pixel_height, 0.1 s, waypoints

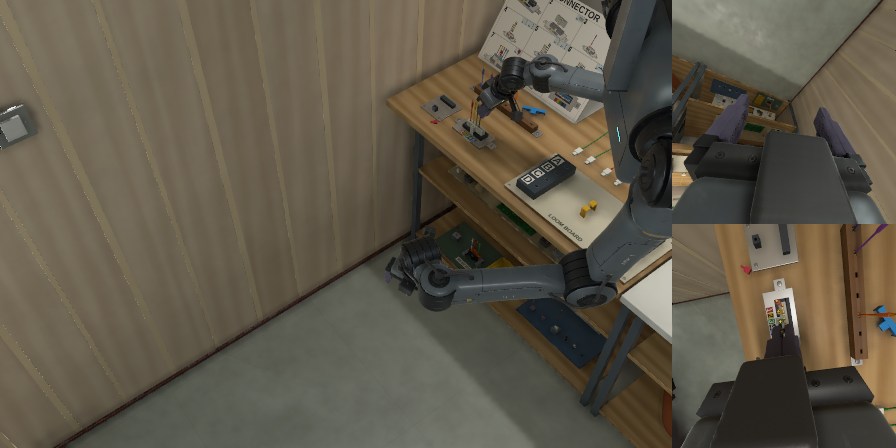R 345 1393 1570, -24 91 35, 82 0 58, 5. L 93 1360 946, -6 95 29, -84 -21 50, 94. Base. Camera 1496, -4 76 64, 100 6 0

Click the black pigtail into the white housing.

R483112099500500501495 L409286136 B500500500
